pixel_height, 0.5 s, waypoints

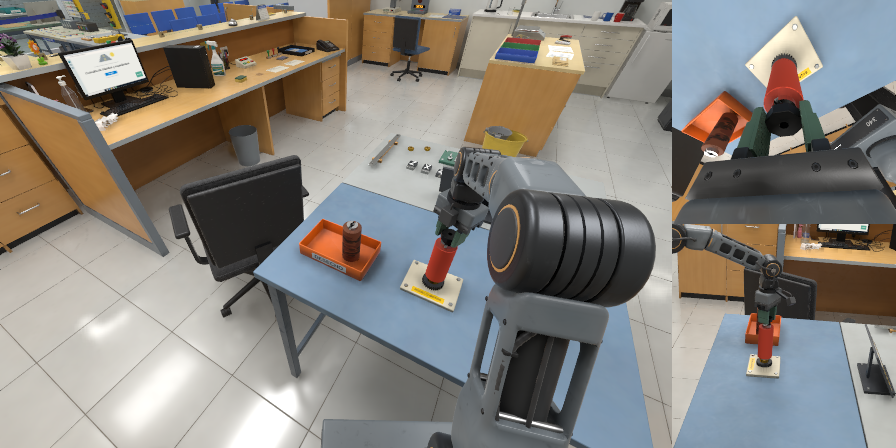R 276 488 499, -1 100 0, 55 0 -84, 38. Base. Camera 694, 0 67 74, 100 0 0

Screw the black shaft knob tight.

R449234205499621500462
